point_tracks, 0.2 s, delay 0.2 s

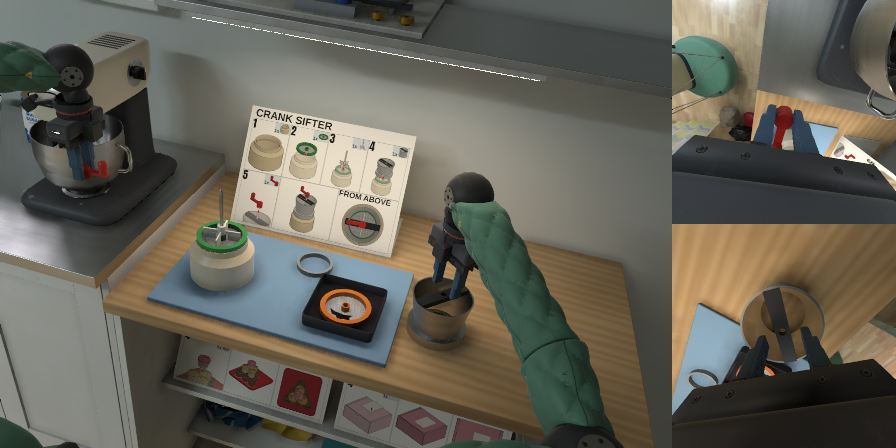R 222 122 1212, -9 83 55, 48 52 -70, 46. L -502 -106 1201, -9 83 55, 28 -51 81, 23. Camera 872, 9 -83 -55
0: (458.0, 234.8, 1.146)
1: (435.7, 274.2, 1.235)
2: (455.9, 293.6, 1.188)
10: (74.0, 113.6, 1.135)
11: (89.5, 165.0, 1.218)
12: (75.9, 174.4, 1.183)

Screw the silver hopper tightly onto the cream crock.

0: (456.2, 239.2, 1.152)
1: (434.2, 278.0, 1.241)
2: (454.1, 297.5, 1.195)
10: (73.9, 113.5, 1.135)
11: (85.9, 167.4, 1.209)
12: (79.6, 171.8, 1.193)
